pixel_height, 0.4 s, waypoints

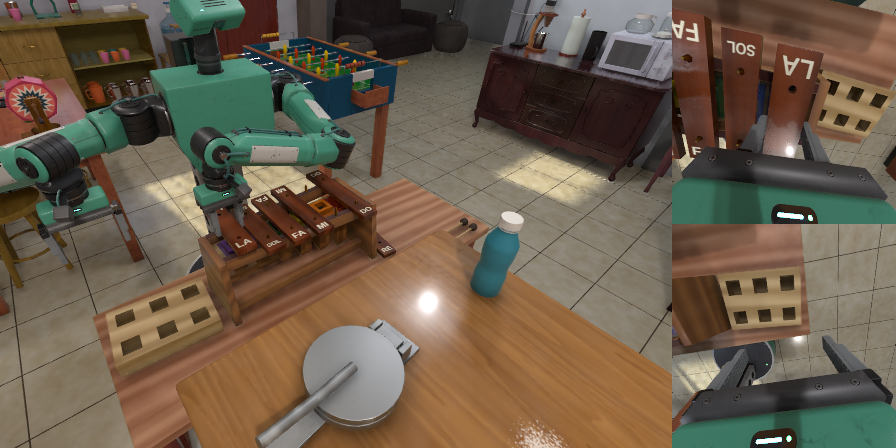R -500 521 574, 1 100 0, -78 1 -62, 110. L -250 553 688, 0 100 0, -79 0 -61, 48. Base. Camera 800, 1 62 79, 100 -2 0

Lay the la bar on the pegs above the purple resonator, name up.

R095245280500501501501 L229226243500500500491 B500500501
